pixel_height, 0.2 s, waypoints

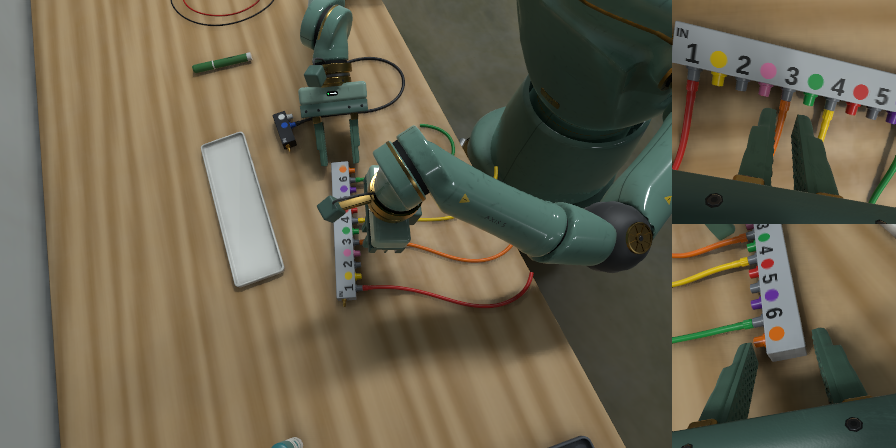R -67 651 391, 4 61 -79, -100 0 -5, 44. L -18 635 240, -26 97 -1, -4 0 100, 14. Camera 676, -10 92 38, 99 11 0

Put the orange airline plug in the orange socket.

R339157036501500500508 L369234042
